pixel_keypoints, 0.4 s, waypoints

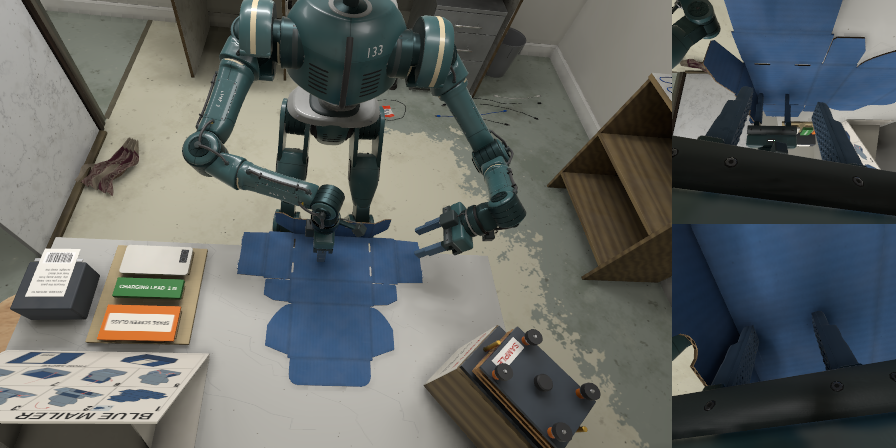R -39 62 985, -10 53 84, -1 85 -53, 54. L 206 43 903, -73 35 59, -16 75 -64, 60. Base. Camera 1687, 10 -52 -85

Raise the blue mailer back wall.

R488483530485519513484549497 L636551524589590519582543484 B500500500
